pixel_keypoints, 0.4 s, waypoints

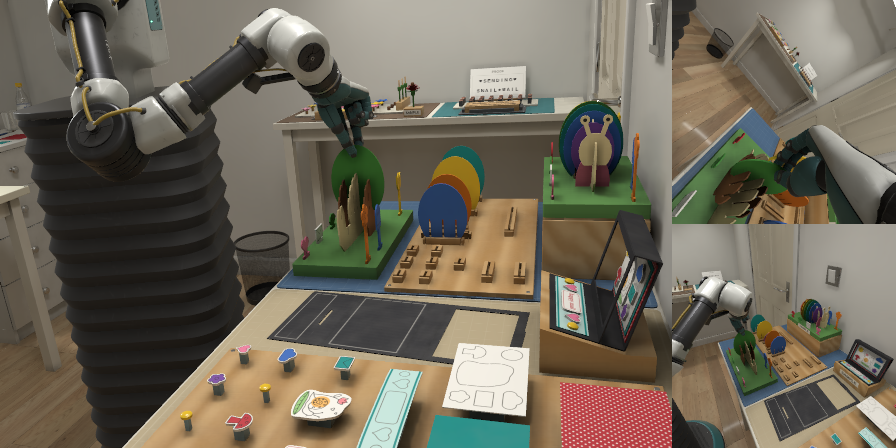R 28 -131 1078, 35 87 34, 25 -44 86, 0, tips 15 41 125, 24 54 125, 6 53 125, -10 43 56, -22 42 51. Base. Camera 383, -9 -95 -31

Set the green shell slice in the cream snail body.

R491297504t501518493i498491496m499489494r500499501l501499501
